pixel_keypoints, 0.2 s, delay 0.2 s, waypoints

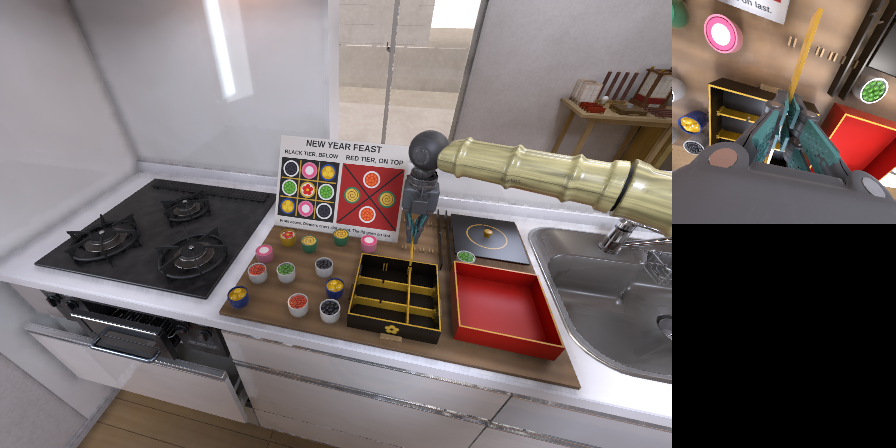R 204 24 795, 0 80 60, 97 13 -18, 3. Base. Camera 652, 0 -79 -61

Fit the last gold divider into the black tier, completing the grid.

R562491416553548425559549427 B500500500
